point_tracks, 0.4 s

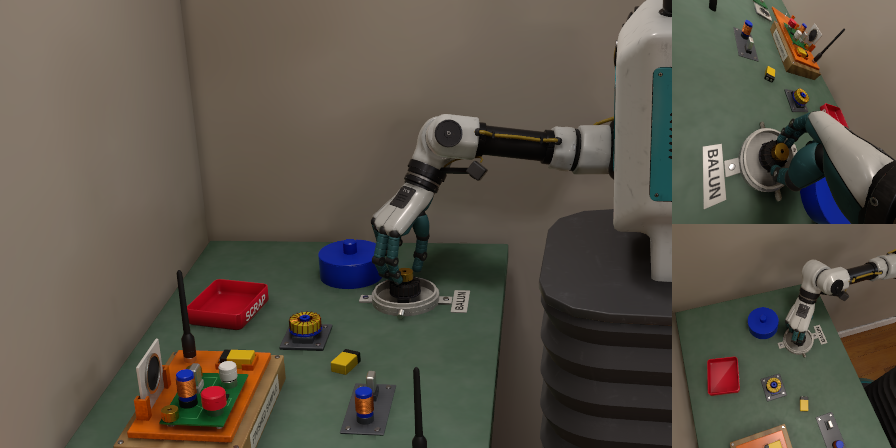R 115 75 1845, 7 92 38, -77 29 -56, 35, tips 14 22 124, 24 72 126, 6 72 125, -10 41 60, -22 40 54. Base. Camera 827, -6 -92 -38
0: (401.3, 200.9, 1.800)
1: (417.3, 263.5, 1.861)
2: (392.6, 273.9, 1.830)
3: (0.014, 0.022, 0.124)
4: (0.024, 0.072, 0.126)
5: (0.006, 0.072, 0.125)
6: (-0.010, 0.041, 0.060)
7: (-0.022, 0.040, 0.054)
base: (0.000, 0.000, 0.000)

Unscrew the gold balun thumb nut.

0: (401.4, 201.2, 1.798)
1: (421.1, 268.9, 1.840)
2: (388.3, 269.6, 1.846)
3: (0.015, 0.022, 0.124)
5: (0.007, 0.072, 0.125)
6: (-0.010, 0.041, 0.064)
7: (-0.021, 0.039, 0.058)
